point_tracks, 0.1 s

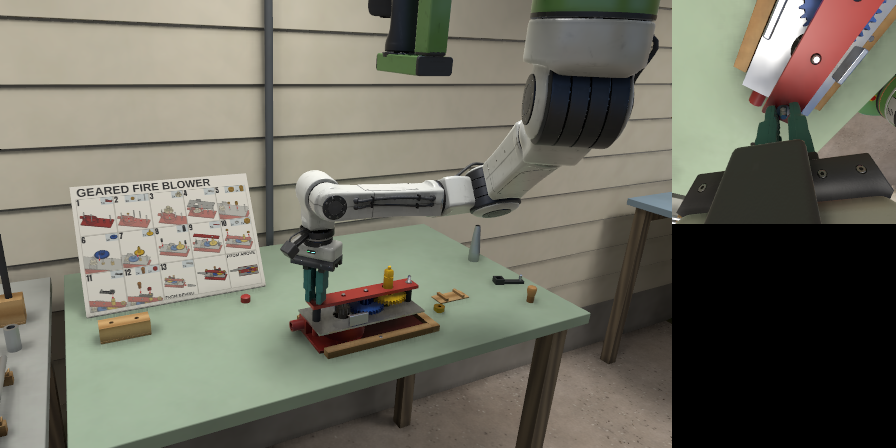R -42 149 1086, -3 94 34, 92 16 -36, 15. Base. Camera 609, 4 -94 -33
0: (315.9, 240.9, 1.046)
1: (307.2, 292.7, 1.092)
2: (322.2, 296.2, 1.080)
base: (0.000, 0.000, 0.000)

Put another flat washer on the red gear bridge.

0: (315.8, 242.0, 1.047)
1: (307.6, 293.8, 1.093)
2: (321.7, 297.1, 1.081)
